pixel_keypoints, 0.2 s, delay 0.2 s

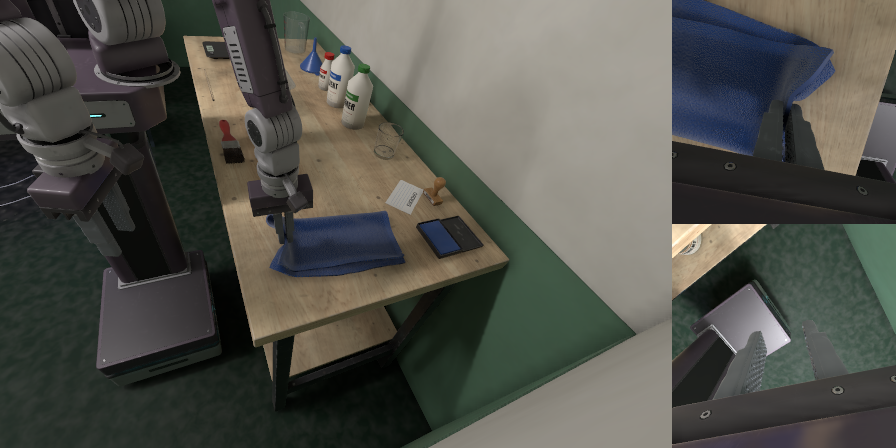R -344 19 489, -15 67 73, 2 74 -67, 40. L -108 25 663, -6 66 75, -96 16 -21, 6. Camera 574, 15 -67 -73

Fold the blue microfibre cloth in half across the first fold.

R248427500289494500272538500 L488411459477483460487481461
